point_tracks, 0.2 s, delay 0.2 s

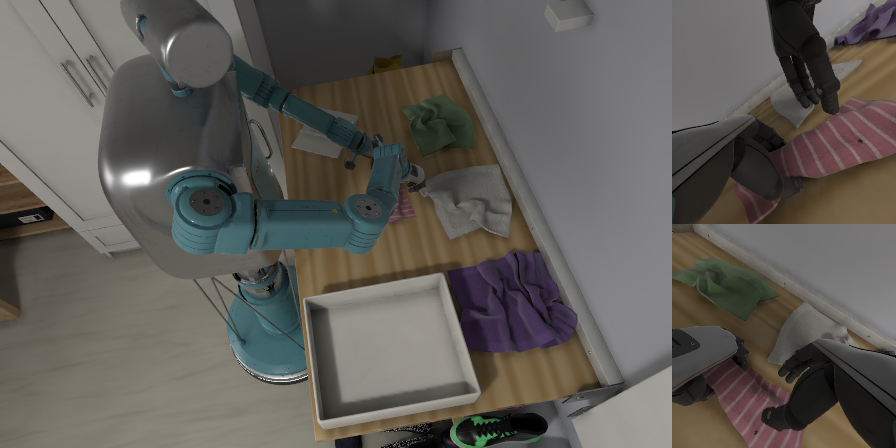R 188 -110 1323, -23 36 90, 97 -4 26, 49, tips 15 15 124, 21 79 126, 4 79 125. L 162 -151 1410, 22 61 76, -97 24 8, 32, tips 15 -24 125, 21 -71 125, 4 -72 125. Base. Camera 1915, -11 -54 -84
0: (415.6, 165.6, 1.215)
1: (388.5, 185.4, 1.314)
2: (410.7, 185.0, 1.332)
3: (0.015, 0.015, 0.124)
4: (0.021, 0.079, 0.126)
5: (0.004, 0.079, 0.125)
10: (382.1, 145.4, 1.319)
11: (379.1, 176.3, 1.412)
12: (395.7, 172.0, 1.408)
13: (0.015, -0.024, 0.125)
14: (0.021, -0.071, 0.125)
15: (0.004, -0.072, 0.125)
base: (0.000, 0.000, 0.000)

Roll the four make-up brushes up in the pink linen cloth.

0: (409.7, 170.8, 1.177)
1: (388.0, 192.1, 1.283)
2: (411.1, 189.5, 1.293)
3: (0.016, 0.016, 0.124)
4: (0.021, 0.078, 0.126)
10: (382.1, 145.4, 1.319)
11: (379.3, 176.2, 1.412)
12: (395.5, 172.1, 1.408)
13: (0.015, -0.025, 0.125)
14: (0.021, -0.070, 0.125)
